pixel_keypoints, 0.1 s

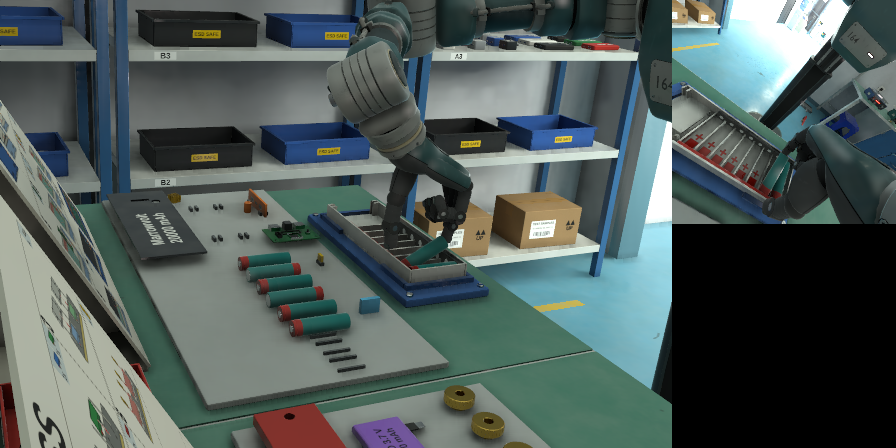R 109 13 1006, -7 93 36, 90 -10 42, 46, tips 15 1 124, 15 81 126, 6 44 74, -10 40 66, -21 39 60. Base. Camera 419, 7 -93 -35

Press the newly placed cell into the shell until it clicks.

R597376500564519501607512499t500499500i501501500m500499499r500500500l500500500 B500500500
